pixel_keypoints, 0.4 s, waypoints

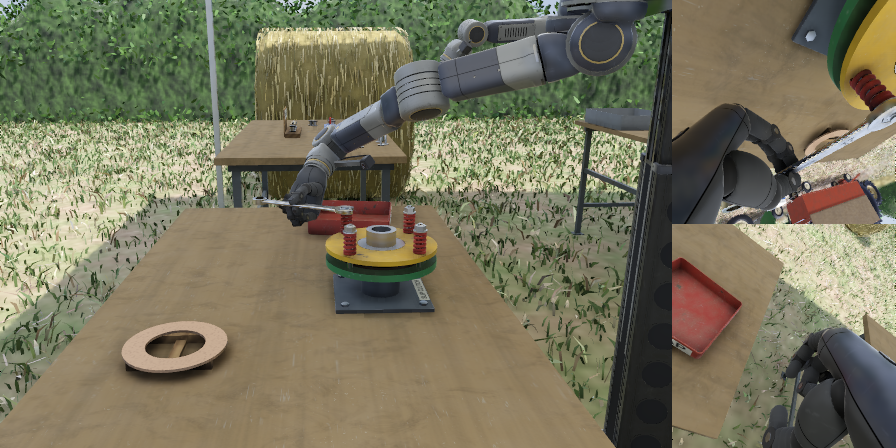R 251 -309 1599, 0 96 28, -100 -2 10, 18, tips 17 24 107, 17 70 108, 6 44 74, -10 40 66, -21 39 59. L -83 -35 1126, -38 15 -91, 7 -98 -19, 0, tips 16 -37 124, 23 -52 123, 8 -52 121, -10 -37 59, -21 -37 54. Base. Camera 424, -1 -96 -28

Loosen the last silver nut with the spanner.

R591265500t500500500m500500500r500500500l500500499 L483462499459454497457490501t499515498i500491503m499488506r500501501l501500500 B500500500
